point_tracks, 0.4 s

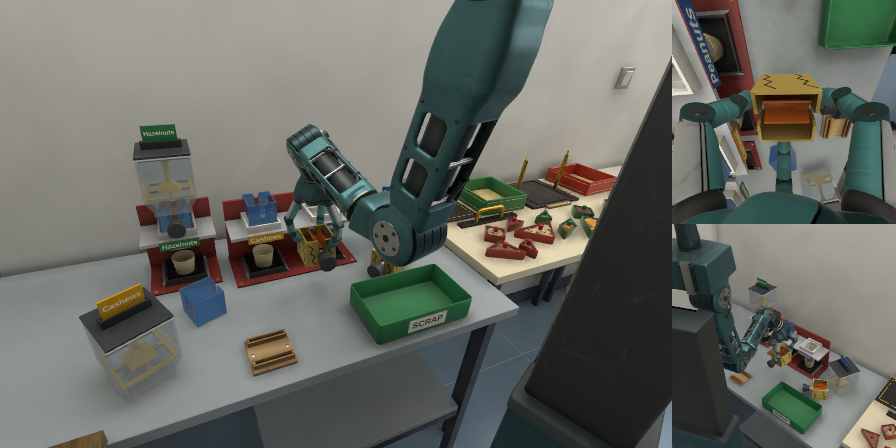R -47 23 856, -3 87 49, -17 48 -86, 75, tips 0 -45 152, 44 25 152, -36 21 152. Base. Camera 611, 4 -87 -49
0: (314.9, 185.7, 0.797)
1: (319.1, 223.1, 0.897)
2: (310.3, 243.5, 0.815)
3: (0.000, -0.045, 0.152)
4: (0.044, 0.025, 0.152)
5: (-0.036, 0.021, 0.152)
base: (0.000, 0.000, 0.000)

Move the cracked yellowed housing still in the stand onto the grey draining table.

0: (304.1, 225.0, 0.811)
1: (309.0, 259.4, 0.904)
2: (300.8, 279.2, 0.834)
3: (0.000, -0.030, 0.149)
4: (0.024, 0.014, 0.148)
5: (-0.019, 0.013, 0.148)
